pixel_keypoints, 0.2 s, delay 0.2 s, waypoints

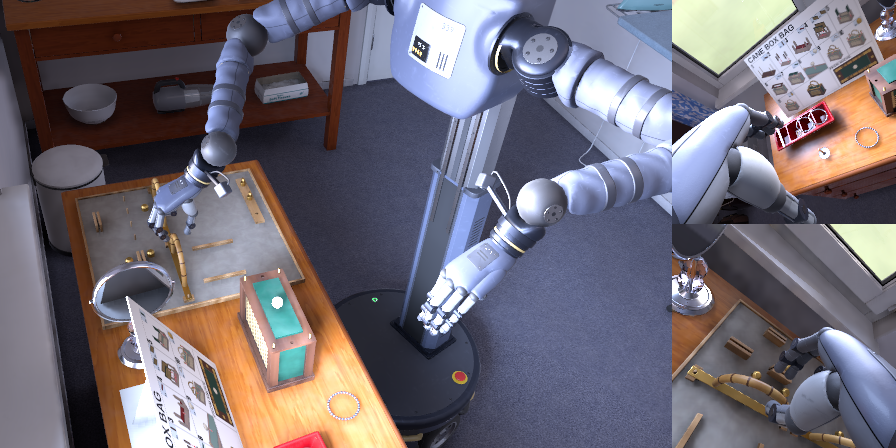R -352 18 1539, -9 74 67, -92 19 -34, 33, tips 15 22 124, 24 70 125, 6 70 125, -10 40 66, -22 40 59. L 193 133 1140, -9 74 66, 86 -28 43, 96, tips 15 12 123, 21 -106 124, 4 -106 125, -13 -107 122, -28 -104 102. Base. Camera 1202, 9 -74 -67

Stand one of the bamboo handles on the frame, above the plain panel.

R338457507353515507329522507t500500500i501500500m500500500r500500500l500500500 L632541500 B500500500
